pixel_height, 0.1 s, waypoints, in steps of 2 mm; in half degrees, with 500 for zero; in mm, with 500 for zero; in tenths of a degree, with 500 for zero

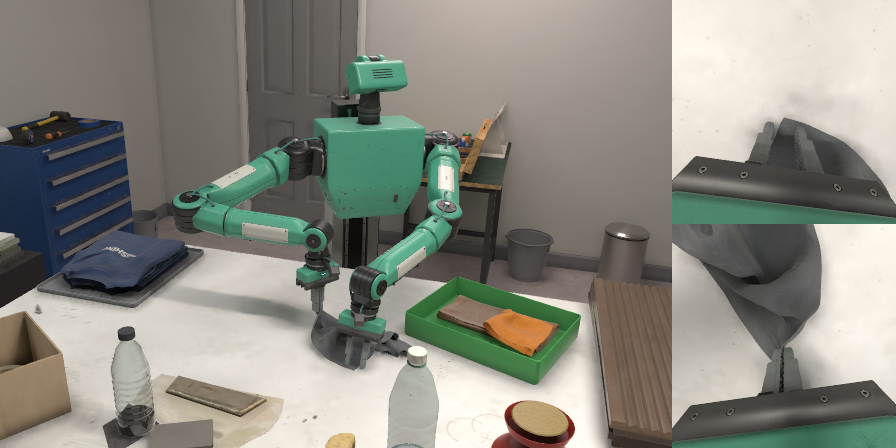R -37 811 1517, 0 100 1, -78 1 -63, 2. L 64 872 1344, -13 98 -14, -93 -7 37, 28. Base. Camera 1687, 1 35 94, 100 -2 0

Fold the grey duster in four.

R316306438500500500502 L354361406501500500492
